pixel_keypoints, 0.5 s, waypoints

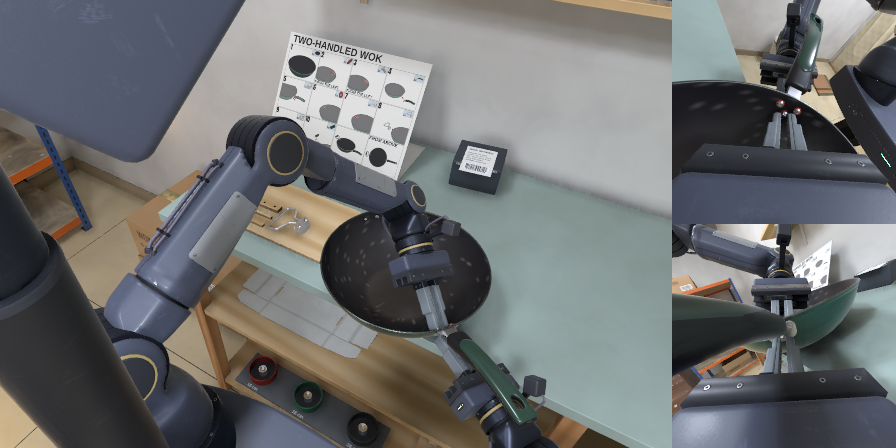R 189 203 807, -44 -65 62, 85 -8 52, 7. L 177 171 821, 24 94 -24, -81 5 -59, 9. Base. Camera 746, 0 -74 -67

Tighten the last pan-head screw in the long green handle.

R651763502603673503612668500 L582551496595652494608647498 B500500500
